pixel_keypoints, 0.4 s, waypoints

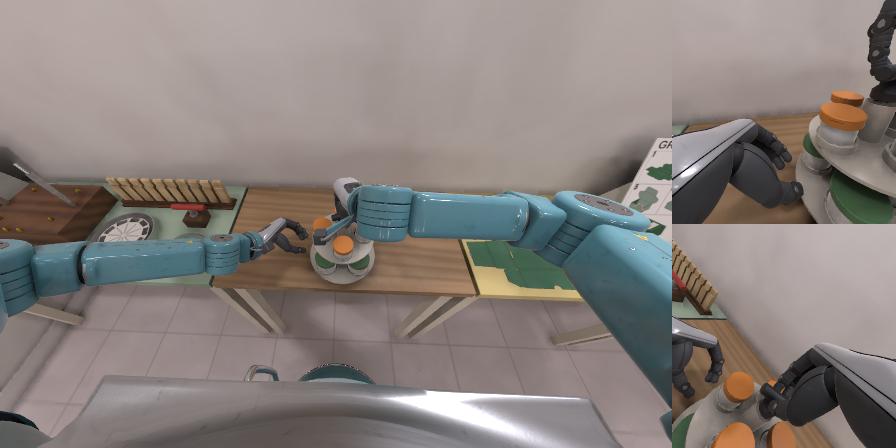R 15 -23 511, -6 43 90, -19 -89 41, 11, tips 14 33 124, 20 58 126, 3 60 125. L -94 51 626, 67 42 61, 4 80 -59, 30, tips 15 -24 124, 21 -69 125, 4 -69 126. Base. Head 2 53. Camera 1372, 0 -60 -80

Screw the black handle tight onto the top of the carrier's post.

R510438503506490508505479499t504518494i499487495m500495498 L429499500t500500500i500500500m500500500
